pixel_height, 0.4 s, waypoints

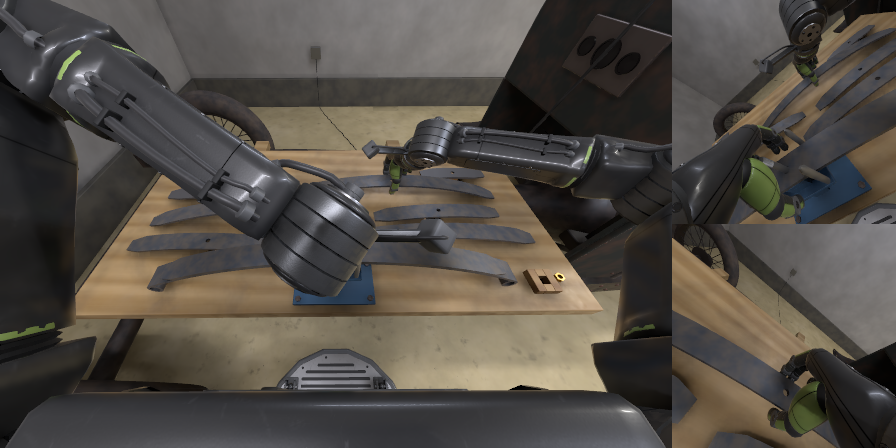R 149 411 463, 0 100 5, -1 -5 100, 38, tips 16 20 124, 24 74 125, 6 71 125, -10 40 66, -22 40 60. L -4 328 200, -3 100 2, 2 2 -100, 67, tips 15 -6 124, 24 -86 125, 6 -90 125, -10 -41 62, -21 -39 58. Base. Head 0 52. Camera 467, 0 79 61, 100 0 0

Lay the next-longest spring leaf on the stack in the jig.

R390181056500500500494t500507500i500502500m500501500r500500500l500500499 L330228195499500498498t500500500i500500500m500503501r500500503l500500502 B500500500
